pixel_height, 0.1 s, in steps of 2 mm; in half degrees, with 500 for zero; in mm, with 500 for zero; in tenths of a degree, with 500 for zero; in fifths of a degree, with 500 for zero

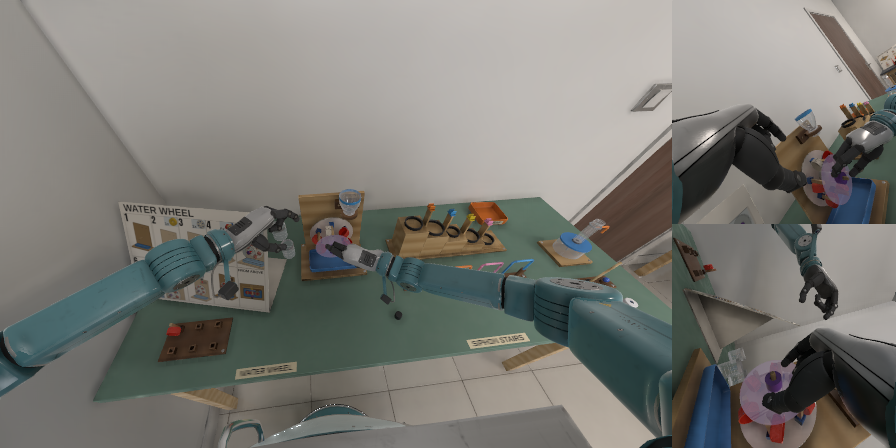R 3 536 406, -55 53 65, -74 -67 -8, 32, tips 15 14 125, 15 79 126, 6 44 74. L -111 392 350, 51 75 43, -42 65 -63, 37, tips 15 -11 125, 15 -83 126, 7 -44 74. Base. Head -6 46. Camera 1445, 0 72 69, 100 0 0

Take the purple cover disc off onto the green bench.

R334249452500500500495t500503500i500494500m500500500 L287231527500500500499t500500500i501500500m500500499 B500500500
